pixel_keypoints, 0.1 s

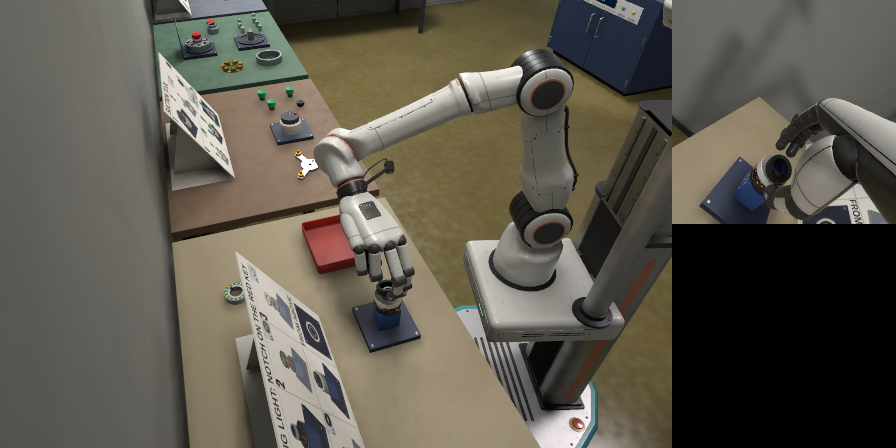R 108 122 1012, 11 90 42, 41 34 -85, 57, tips 21 27 176, 34 106 178, 9 106 178, -14 57 94, -30 56 85. Base. Camera 904, -2 -74 -67

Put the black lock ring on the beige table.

R546510500542574498558597503t500502500m500499500r500500500l501500500 B500500500
